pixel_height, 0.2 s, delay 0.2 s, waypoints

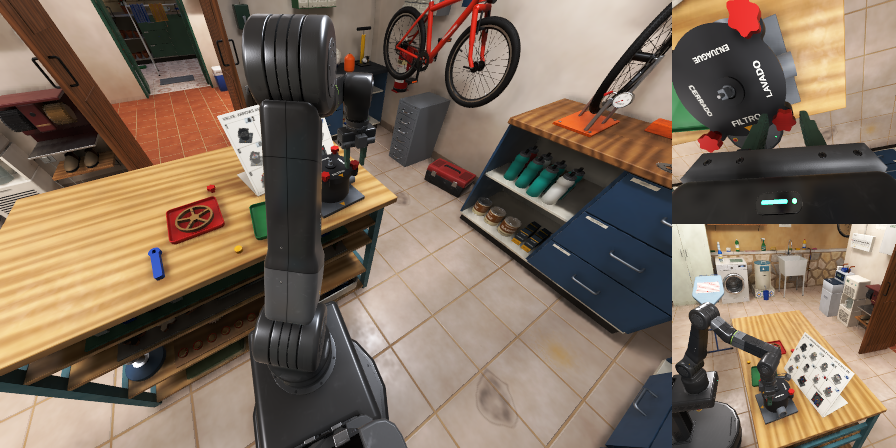R 63 428 666, 0 100 0, 93 0 36, 44. Base. Camera 586, 0 74 67, 100 0 0

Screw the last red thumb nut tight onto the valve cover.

R353161163500500500500 B500500500
